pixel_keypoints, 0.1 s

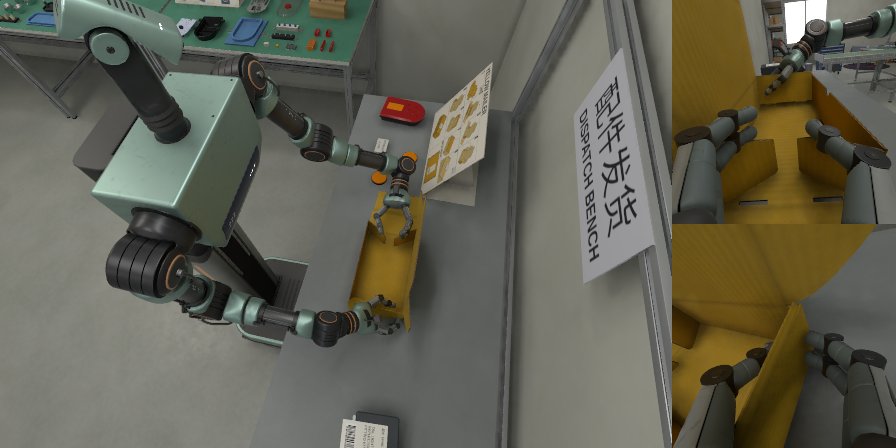R 169 258 1015, 83 -6 56, 20 96 -20, 25, tips 0 -13 145, 12 29 147, -12 29 146. L 177 23 1096, -23 91 -34, -94 -12 32, 50, tips 0 31 145, 12 -35 147, -12 -36 147. Base. Camera 1076, -9 -47 -88

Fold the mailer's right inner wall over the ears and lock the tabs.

R523640518552620517555635520t500508497i500487498m500492498 L559461507541507508564512507t500504500i500500500m500501500 B500500500
